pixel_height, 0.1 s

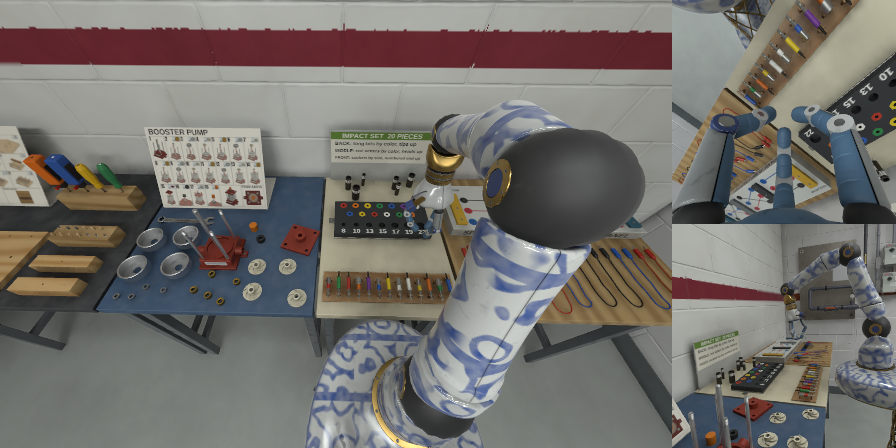R 233 513 402, 1 98 -18, -16 18 97, 21, tips 0 -19 147, 16 9 146, -16 9 146. Base. Camera 728, 0 78 63, 100 0 0

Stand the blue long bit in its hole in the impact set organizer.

R433238174494552490501t500500500i500500500m500500500 B500500500
